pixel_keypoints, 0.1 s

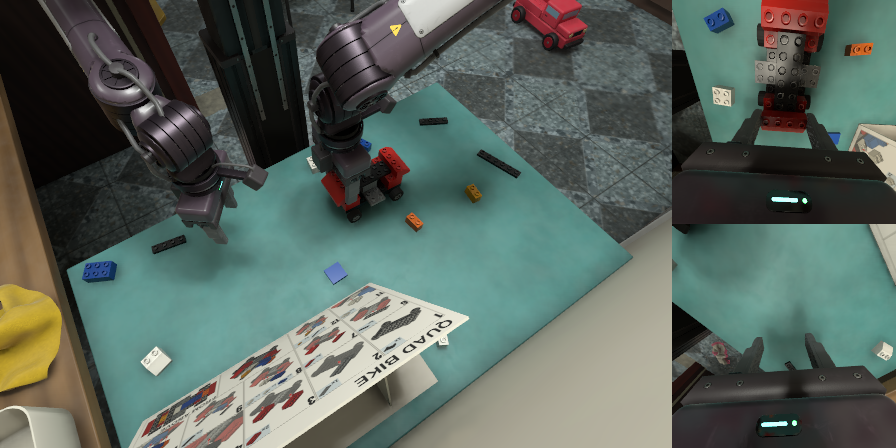R -188 -7 631, 2 47 88, -10 88 -47, 60. L 9 -75 681, 2 48 88, 50 76 -42, 63. Base. Camera 644, -2 -47 -88

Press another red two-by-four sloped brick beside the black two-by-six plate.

R365431500394465498384522502 L503372502514459505495418499 B500500500
